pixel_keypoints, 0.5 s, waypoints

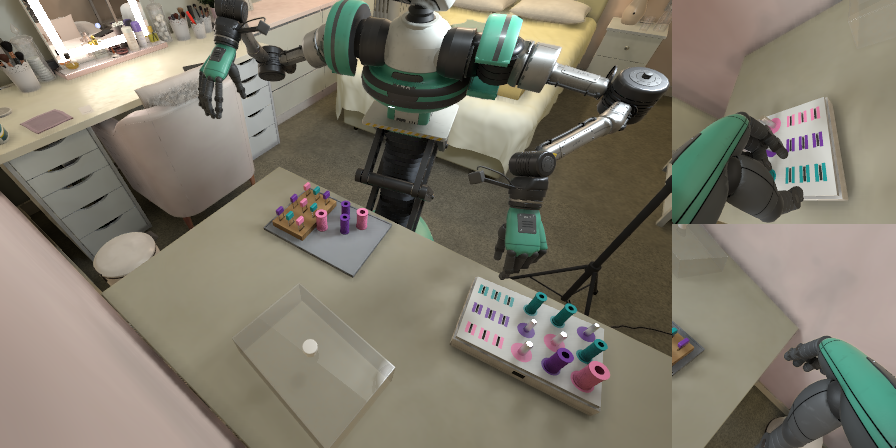R -284 -323 879, 2 69 73, -42 67 -62, 96, tips 15 -12 123, 21 106 124, 4 106 125, -13 107 122, -28 104 102. L 361 90 717, 2 69 73, 13 -72 68, 22, tips 15 -21 124, 15 -73 125, 6 -44 71, -10 -41 62, -22 -40 56. Base. Camera 719, -2 -69 -73

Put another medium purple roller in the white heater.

R382250500 L589448639584493621576511627t500500500i500500500m500500502r500500504l501501503 B500500500
